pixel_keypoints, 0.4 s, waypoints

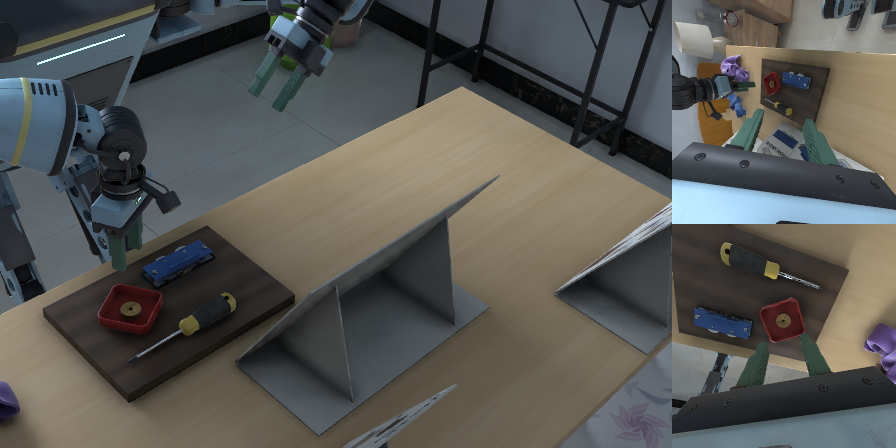R -321 43 1431, -8 78 62, -27 58 -77, 44. L -112 -212 1543, -54 84 7, 54 28 79, 55. Base. Camera 1895, 8 -77 -63

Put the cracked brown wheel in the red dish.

R287443498301518498282556498 L471217500 B500500500
